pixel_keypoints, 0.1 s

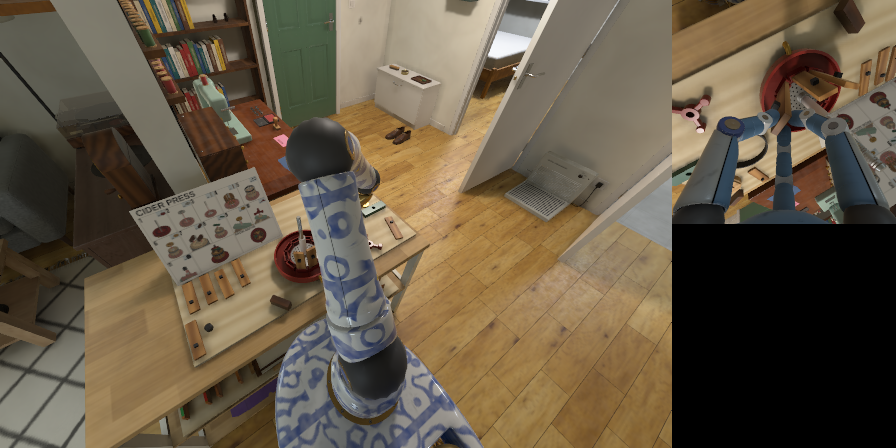R -5 41 843, -34 63 70, -89 -45 -3, 11, tips 0 -14 147, 11 7 146, -12 7 147. Base. Camera 853, 0 -66 -75

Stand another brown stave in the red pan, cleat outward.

R512484503500519502494515502t500513494i499492497m502491497 B500500500
